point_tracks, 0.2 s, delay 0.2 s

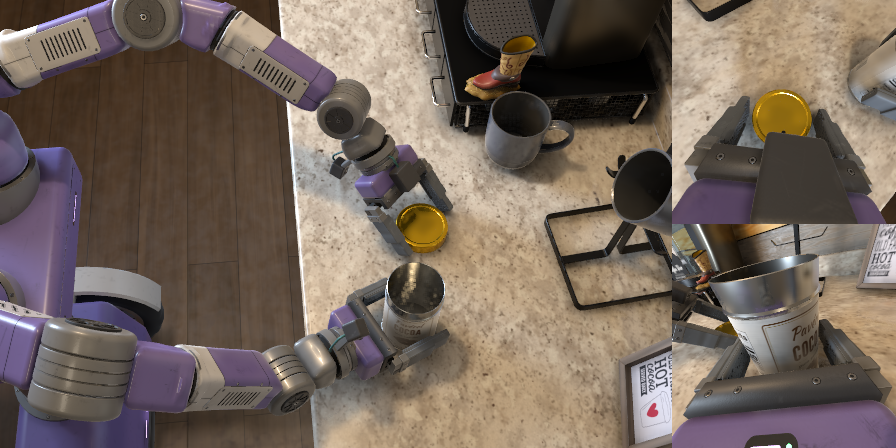R 117 122 1159, 84 -37 39, 52 73 -44, 94. L 134 2 1260, 55 75 37, -64 66 -40, 93. Camera 1099, 0 -51 -86
0: (346.3, 345.5, 1.113)
1: (395.0, 278.7, 1.184)
2: (440.4, 340.9, 1.135)
10: (380.9, 163.8, 1.215)
11: (399.5, 249.2, 1.237)
12: (443.4, 200.6, 1.282)

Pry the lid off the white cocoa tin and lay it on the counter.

0: (319.1, 358.6, 1.096)
1: (370.1, 289.9, 1.167)
2: (415.2, 353.6, 1.118)
10: (373.0, 141.9, 1.188)
11: (392.0, 229.6, 1.210)
12: (437.1, 180.6, 1.255)
